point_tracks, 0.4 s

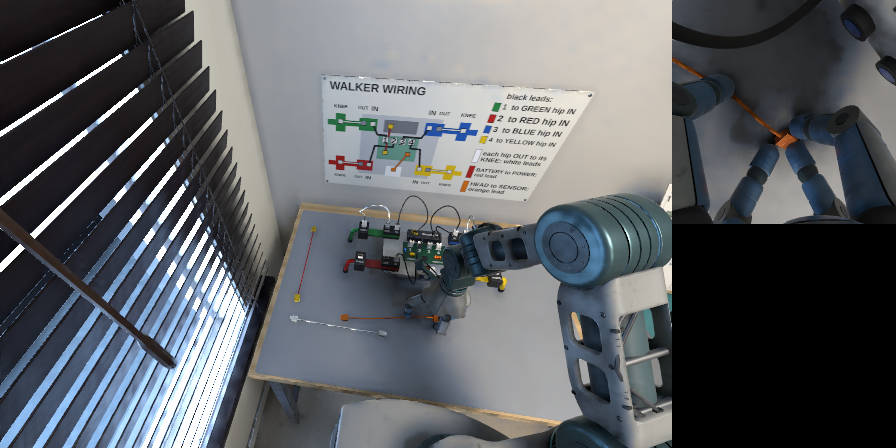R 265 247 836, 1 66 75, 99 11 -10, 68, tips 0 -71 157, 20 0 157, 0 16 157, -20 0 157. Base. Camera 806, 0 -66 -75
0: (446.6, 293.5, 0.746)
1: (418.1, 313.7, 0.840)
2: (452.0, 318.2, 0.831)
3: (0.000, -0.071, 0.157)
4: (0.020, 0.000, 0.157)
5: (0.000, 0.016, 0.157)
6: (-0.020, 0.000, 0.157)
base: (0.000, 0.000, 0.000)

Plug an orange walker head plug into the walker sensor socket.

0: (446.0, 294.3, 0.749)
1: (415.6, 314.0, 0.844)
2: (453.4, 319.2, 0.834)
3: (0.000, -0.070, 0.158)
4: (0.014, 0.000, 0.157)
5: (0.000, 0.028, 0.161)
6: (-0.014, 0.000, 0.157)
